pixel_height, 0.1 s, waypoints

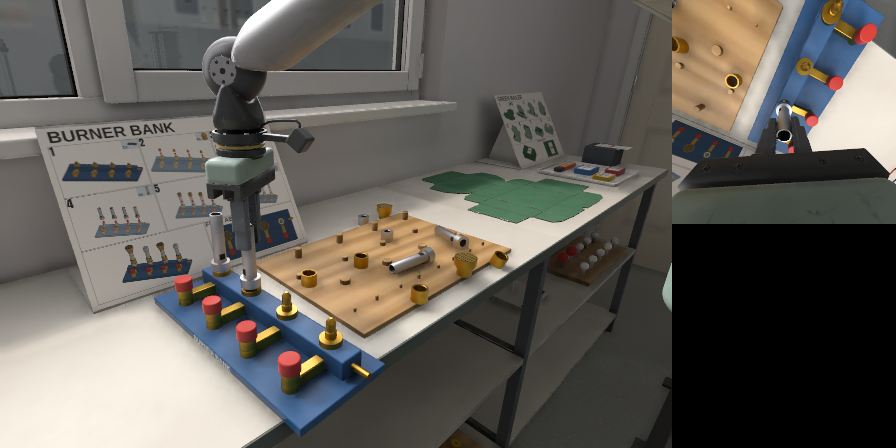R -124 227 532, 0 100 0, -24 0 -97, 19. Base. Camera 358, 0 36 93, 100 -1 0

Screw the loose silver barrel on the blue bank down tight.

R246236132500558500481 B500500500
